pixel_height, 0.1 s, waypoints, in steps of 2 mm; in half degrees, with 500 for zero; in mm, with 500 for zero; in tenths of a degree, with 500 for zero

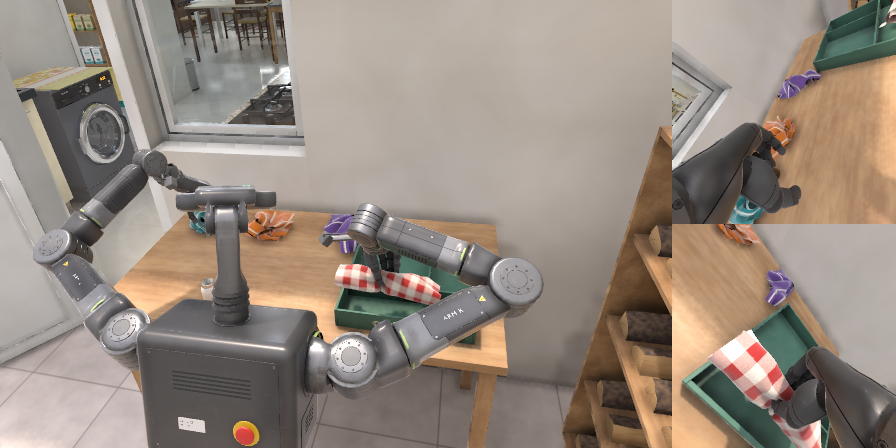R 63 725 893, 17 98 -14, 11 12 99, 4, tips 15 30 124, 19 49 125, 4 49 125, -13 54 121, -27 49 109. L -421 673 1152, 0 100 0, -84 0 -55, 32, tips 15 -14 124, 15 -79 125, 6 -44 74, -9 -40 66, -21 -39 59. Base. Camera 1605, -3 53 85, 100 6 0

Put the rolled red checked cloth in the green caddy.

R388281437504501498496t501517495i500488495m501495497r500500501l500500500 L205215466500501500501t500500500i500500500m500500500r500500499l500500500 B500500500
